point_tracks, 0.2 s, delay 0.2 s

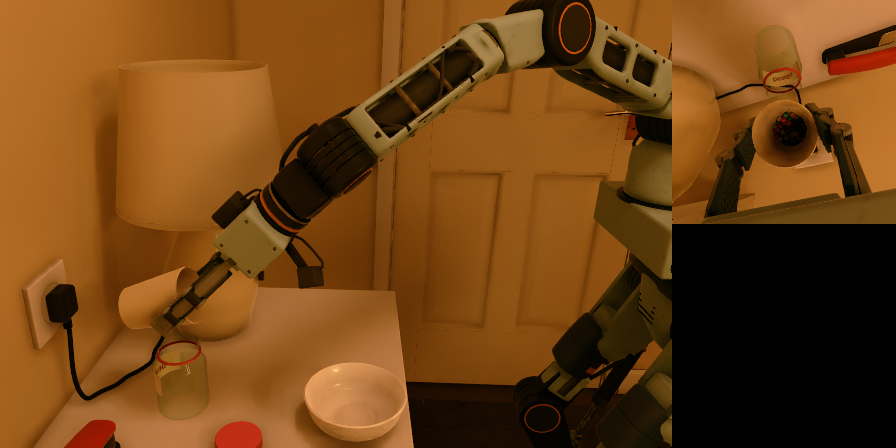R -196 102 709, -71 62 35, -14 36 -92, 66. Camera 1296, 1 -93 -35
0: (240.6, 246.4, 0.667)
1: (191.5, 288.0, 0.748)
2: (164.6, 321.9, 0.669)

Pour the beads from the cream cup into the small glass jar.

0: (213.9, 253.7, 0.673)
1: (160.4, 297.7, 0.742)
2: (138.7, 328.4, 0.672)
